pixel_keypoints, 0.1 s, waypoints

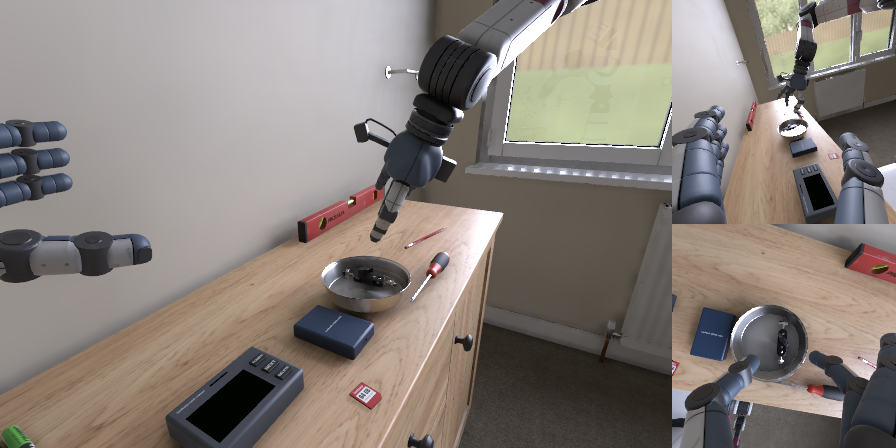R 74 -7 562, -33 78 53, 25 -47 85, 57, tips 0 -38 145, 23 101 130, 0 37 147, -23 102 130. L -187 -19 252, 64 -21 74, 73 48 -50, 126, tips 0 76 145, 23 -74 147, 0 -74 147, -23 -74 147. Camera 326, -2 -94 -34

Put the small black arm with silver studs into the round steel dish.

R600345446560472429564445449t500498500i500501499m500501500r500500500 L071519500285536500212402500
